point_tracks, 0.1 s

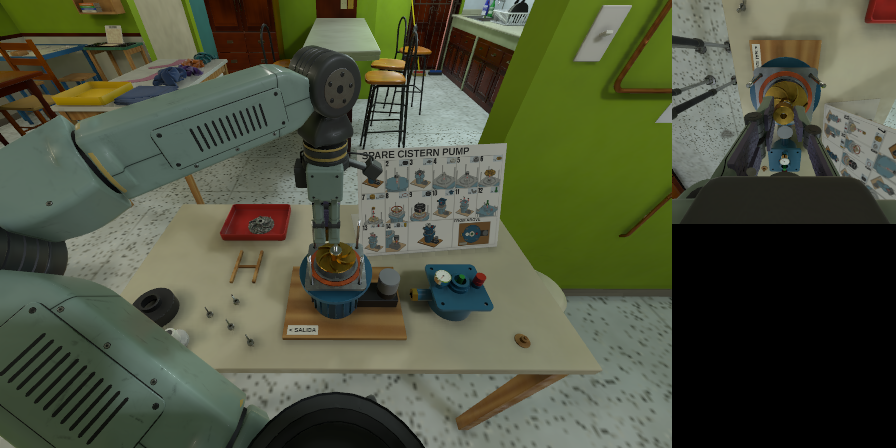R -16 8 483, 0 73 68, 1 -68 73, 24. Base. Head 0 43. Camera 594, 0 -73 -68
0: (325.0, 170.9, 0.401)
1: (326.0, 235.7, 0.467)
2: (326.7, 219.2, 0.499)
base: (0.000, 0.000, 0.000)
head: (0.001, 0.751)

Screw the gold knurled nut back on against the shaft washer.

0: (333.4, 176.5, 0.410)
1: (333.9, 237.2, 0.479)
2: (334.0, 224.3, 0.504)
